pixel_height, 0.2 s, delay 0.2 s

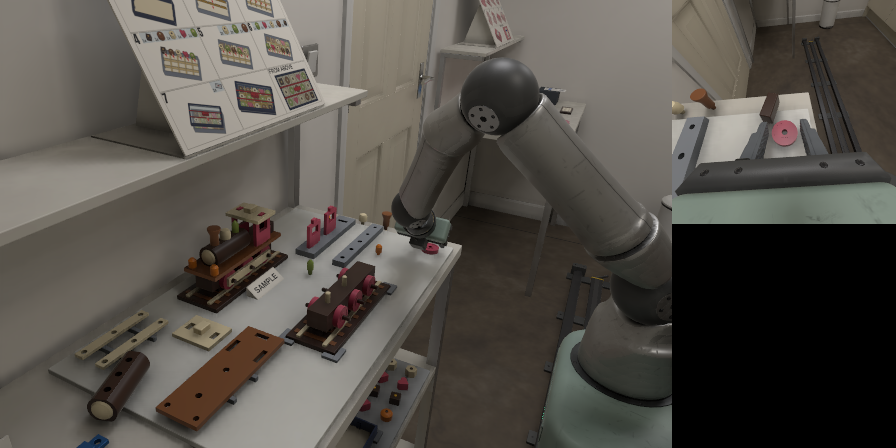R 242 550 1102, 36 64 68, 89 0 -46, 45. Base. Camera 591, 2 43 90, 100 -4 0

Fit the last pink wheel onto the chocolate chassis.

R430244027500500500500
